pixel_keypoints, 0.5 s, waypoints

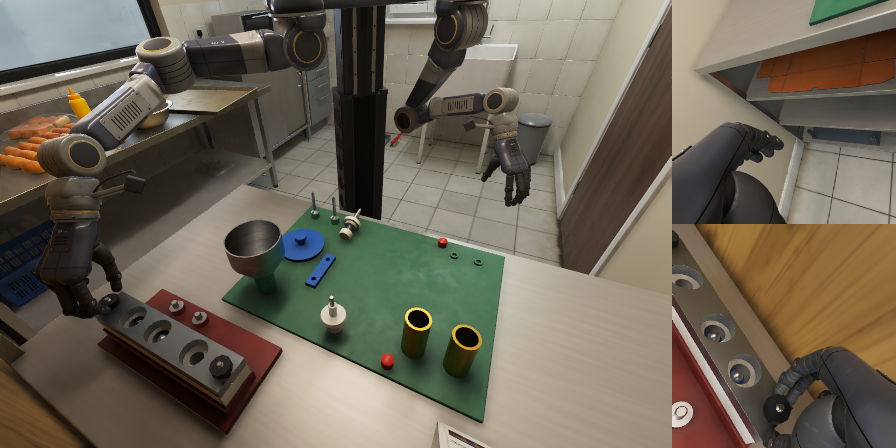R -394 125 521, 6 78 63, -2 63 -78, 32, tips 15 23 124, 24 71 125, 6 70 125, -10 40 65, -22 39 58. L 459 -98 863, 3 72 69, -26 -66 70, 96, tips 15 12 123, 21 -106 124, 4 -106 125, -13 -107 122, -28 -104 102. Base. Camera 1321, -6 -78 -63

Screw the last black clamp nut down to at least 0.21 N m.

R229531500272593492272621508t500506500i500500500m500500501r500500500l501500501 L674392500 B500500500
